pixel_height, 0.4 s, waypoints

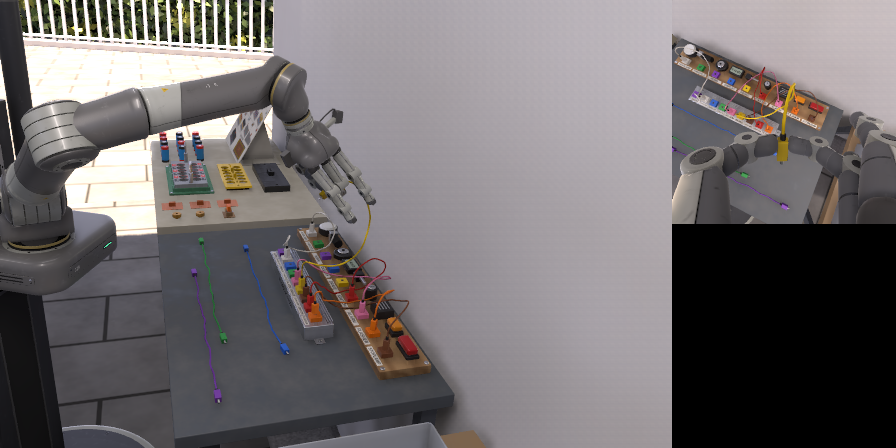R 14 463 1253, 38 87 31, 63 0 -78, 9, tips 0 -19 157, 30 95 176, 0 14 160, -30 98 175. Base. Camera 863, 2 39 92, 100 -6 0

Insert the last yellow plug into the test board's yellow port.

R354179401508554481491t500505498i500500500m500492496r500500500
